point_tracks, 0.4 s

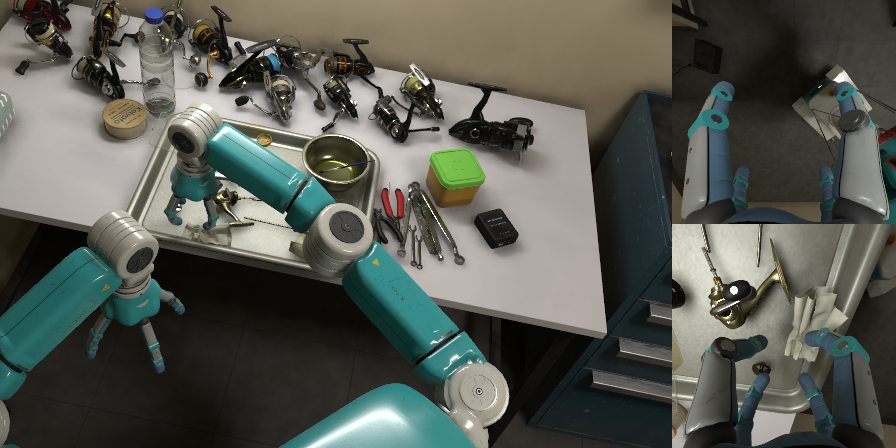R -262 -24 1349, -17 60 79, -70 49 -52, 52, tips 0 -33 123, 38 0 123, 0 33 123, -33 0 123. L -305 161 1119, -13 63 76, 80 -39 46, 126, tips 0 73 123, 73 0 123, 0 -73 123, -73 0 123. Camera 1097, 13 -63 -77
0: (193.6, 166.9, 1.255)
1: (208.1, 200.5, 1.368)
2: (176.5, 219.2, 1.330)
3: (0.000, -0.033, 0.123)
4: (0.038, 0.000, 0.123)
5: (0.000, 0.033, 0.123)
6: (-0.033, 0.000, 0.123)
10: (128.4, 284.0, 1.027)
11: (178.2, 307.6, 1.152)
12: (89.4, 351.1, 1.086)
13: (0.000, 0.073, 0.123)
14: (0.073, 0.000, 0.123)
15: (0.000, -0.073, 0.123)
16: (-0.073, 0.000, 0.123)

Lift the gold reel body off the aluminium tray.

0: (210.5, 137.7, 1.224)
1: (217.5, 173.2, 1.338)
2: (189.6, 193.9, 1.295)
4: (0.033, 0.000, 0.123)
6: (-0.032, 0.000, 0.123)
10: (128.4, 284.0, 1.027)
11: (178.3, 307.6, 1.152)
12: (89.5, 351.1, 1.086)
